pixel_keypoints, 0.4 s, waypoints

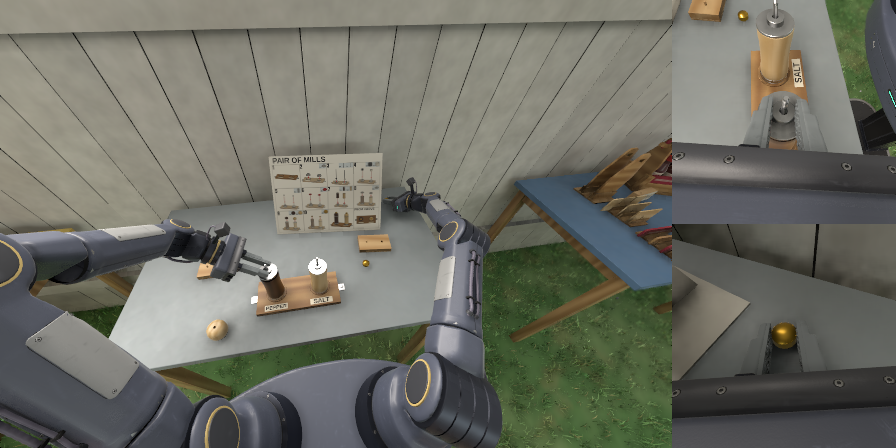R 238 -112 1029, -55 -15 82, 78 -46 43, 23. L -196 123 617, 79 40 47, 3 73 -68, 21. Base. Camera 697, 0 -68 -73

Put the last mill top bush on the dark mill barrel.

R572465501549463505552461495 L385543505428571517430561493 B500500500
